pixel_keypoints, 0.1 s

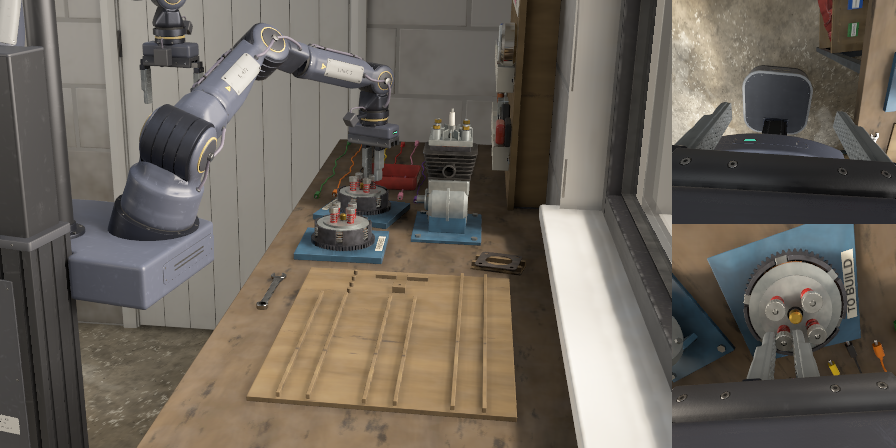R 86 -115 2183, 0 95 32, -83 -18 53, 18. L -349 -266 2014, 0 95 31, 94 11 -31, 110. Base. Camera 668, 0 -95 -31

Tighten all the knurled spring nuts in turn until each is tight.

R536349500546427498527422502 L335229500364316500311311500 B500500500
